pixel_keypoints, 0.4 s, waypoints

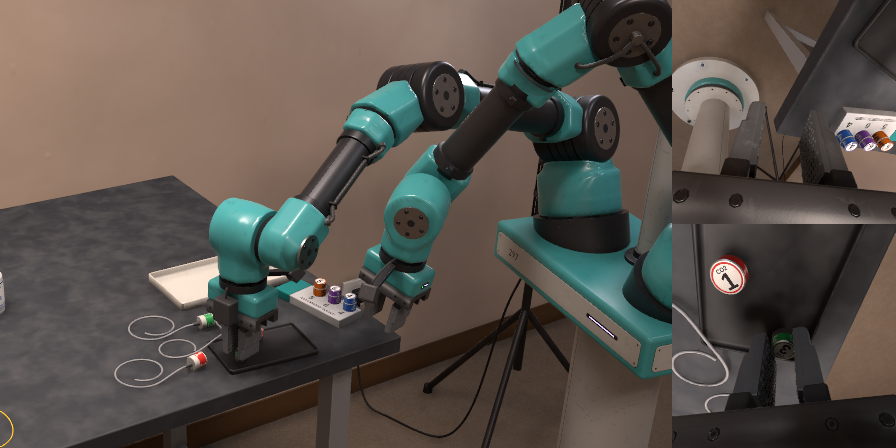R -142 181 1621, -6 91 41, 80 29 -52, 18. L 73 136 1630, -22 82 52, -74 -49 46, 32. Camera 875, 5 -91 -41

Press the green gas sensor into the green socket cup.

R406547497399651494410658500 L563537501
